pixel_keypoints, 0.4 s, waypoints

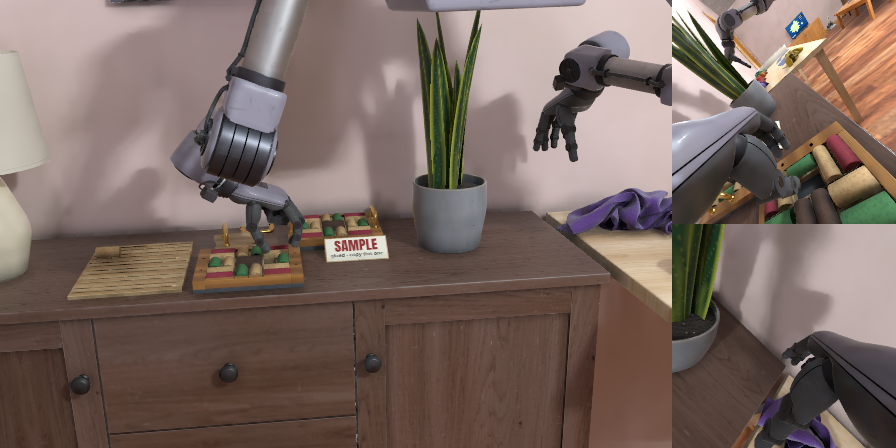R 444 -149 1508, 2 96 29, -28 -27 92, 96, tips 15 -12 123, 26 105 124, 5 106 125, -16 106 122, -40 102 103. L -107 36 1406, 21 90 39, -97 25 -6, 37, tips 15 -22 124, 23 -75 125, 5 -72 126, -12 -42 61, -27 -37 57. Base. Camera 499, -3 -96 -29

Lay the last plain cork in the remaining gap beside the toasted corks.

R722299500734397500703381500 L381410511380505505403492520t500500500i500503501m500500500r500502505l500500502 B500500500
